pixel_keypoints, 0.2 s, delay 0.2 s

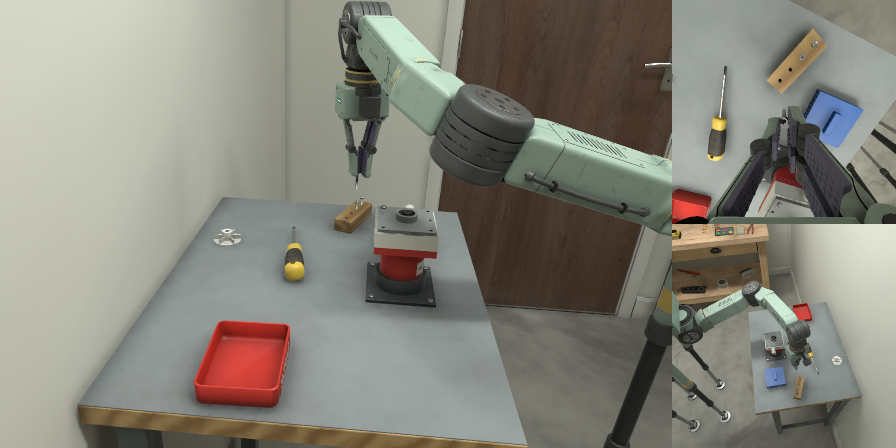R 42 -107 992, -3 90 43, 95 -10 29, 8. Base. Camera 473, 4 -90 -43

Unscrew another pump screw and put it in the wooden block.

R520337559511427564522430548 B500500500
